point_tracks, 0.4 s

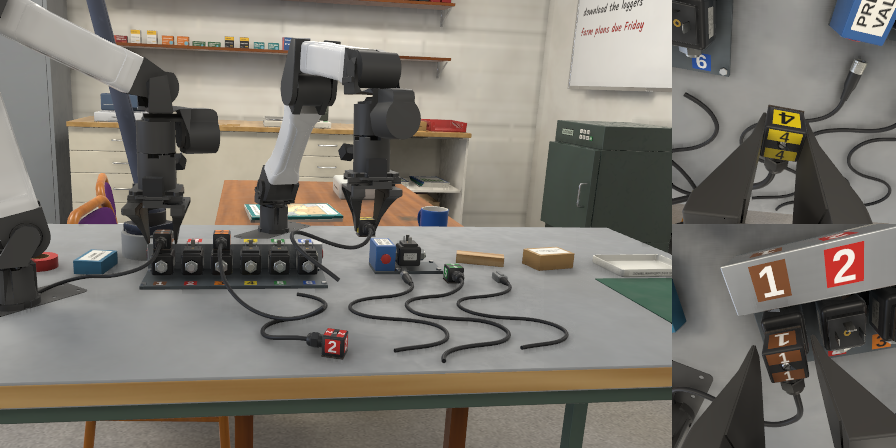R -287 21 1027, -4 97 22, 99 1 14, 41. L 48 0 1023, -1 99 16, 99 -2 14, 27. Camera 331, 4 -97 -22
0: (159.6, 163.6, 1.000)
1: (142.1, 235.7, 1.023)
2: (180.2, 235.9, 1.032)
10: (365.3, 149.9, 1.004)
11: (378.3, 222.9, 1.026)
12: (350.1, 223.4, 1.020)

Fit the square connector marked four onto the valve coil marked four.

0: (157.3, 139.3, 0.966)
1: (136.2, 214.7, 0.988)
2: (182.9, 214.6, 1.000)
10: (365.3, 149.9, 1.004)
11: (375.4, 223.0, 1.026)
12: (353.1, 223.4, 1.020)
